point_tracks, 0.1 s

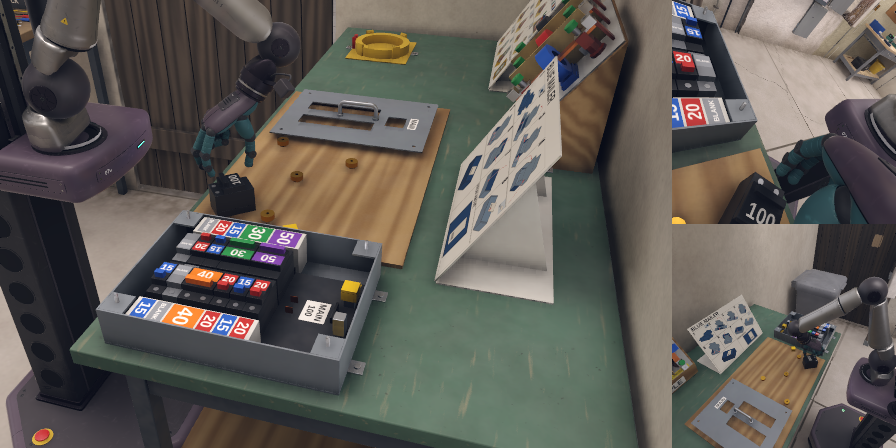R -199 -111 1164, -1 82 57, -91 22 -34, 58, tips 15 10 124, 24 83 125, 6 83 125, -10 40 66, -22 39 59. Base. Camera 672, 1 -83 -56
0: (221.9, 103.5, 1.096)
1: (248.3, 159.5, 1.177)
2: (207.4, 167.5, 1.151)
3: (0.015, 0.010, 0.124)
4: (0.024, 0.083, 0.125)
5: (0.006, 0.083, 0.125)
6: (-0.010, 0.040, 0.066)
7: (-0.022, 0.039, 0.059)
base: (0.000, 0.000, 0.000)

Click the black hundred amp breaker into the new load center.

0: (223.1, 117.3, 1.111)
1: (249.2, 171.6, 1.192)
2: (208.9, 179.9, 1.166)
4: (0.024, 0.084, 0.126)
